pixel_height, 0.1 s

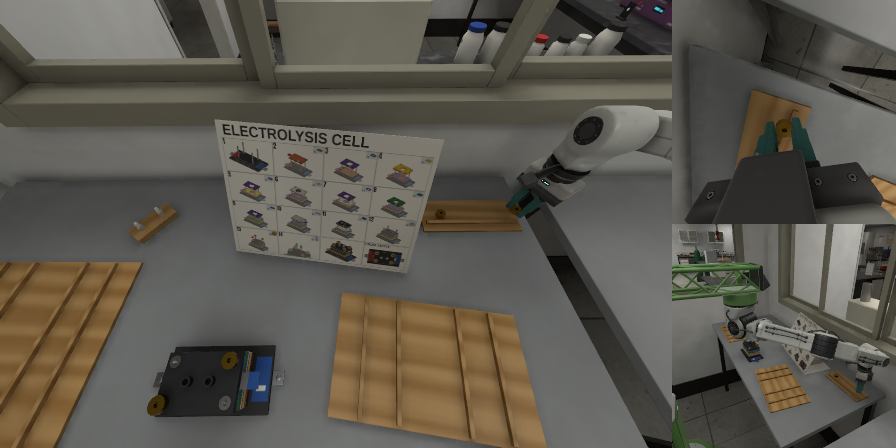R 463 472 339, 0 100 0, 49 0 -87, 23. Base. Camera 528, 0 85 52, 100 0 0

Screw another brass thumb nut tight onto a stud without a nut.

R513210071500488500477 B500500500
